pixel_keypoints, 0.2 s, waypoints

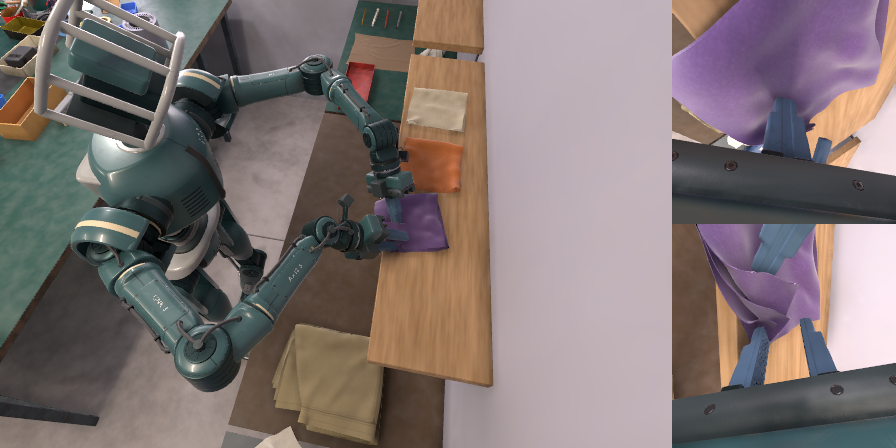R 141 40 855, 83 10 55, 51 -56 -65, 33. L 147 -11 901, 24 89 40, 61 18 -77, 0. Base. Camera 1929, 0 -53 -85

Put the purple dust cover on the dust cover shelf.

R519519501552535504568515499 L550423500563494498555491504 B500500500
